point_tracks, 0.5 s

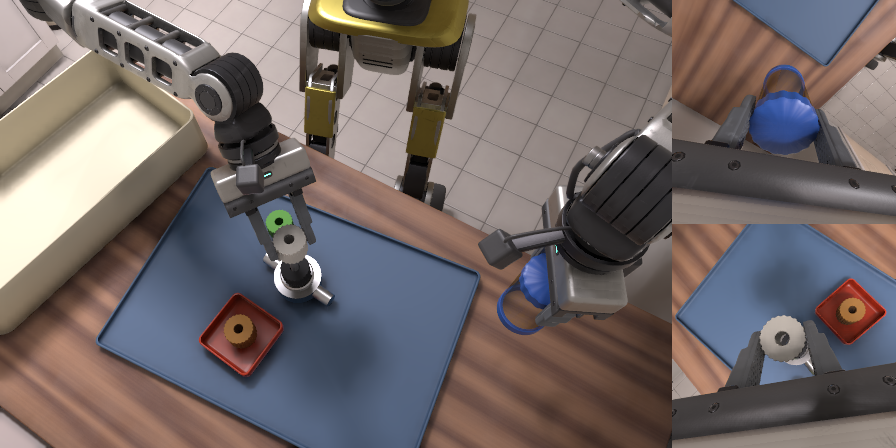R -60 23 671, 28 82 49, -90 40 -15, 42. L 224 67 555, 4 44 90, 9 -90 43, 59. Base. Camera 1590, -4 -43 -90
0: (255.3, 158.3, 0.612)
1: (310.4, 230.8, 0.676)
2: (266.5, 250.3, 0.667)
10: (590.1, 239.8, 0.447)
11: (541.8, 251.5, 0.572)
12: (548.2, 321.9, 0.538)
base: (0.000, 0.000, 0.000)

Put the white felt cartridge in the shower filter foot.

0: (252.8, 158.7, 0.618)
1: (305.9, 231.5, 0.682)
2: (265.2, 249.2, 0.673)
10: (590.3, 239.8, 0.447)
11: (542.2, 255.4, 0.570)
12: (547.9, 317.5, 0.540)
